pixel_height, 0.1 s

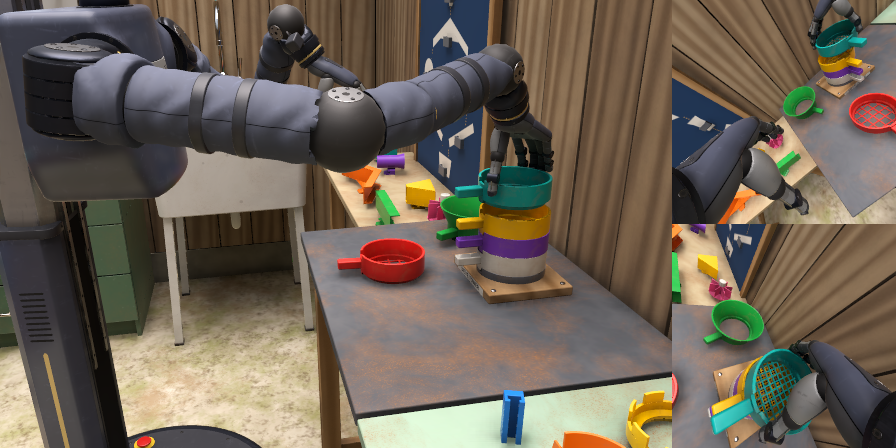R 284 317 983, 0 100 0, 65 1 76, 96, tips 15 -16 121, 22 112 120, 5 113 122, -12 109 120, -27 103 103. L 5 265 1242, 0 100 0, -100 0 -3, 96, tips 15 12 123, 21 -106 124, 4 -106 125, -13 -107 122, -28 -104 102. Base. Camera 503, -1 37 93, 100 3 0

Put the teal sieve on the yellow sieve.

R512182179500500499500t497511502i499487504m500489502r501493502l500502500 L341122238 B500500500
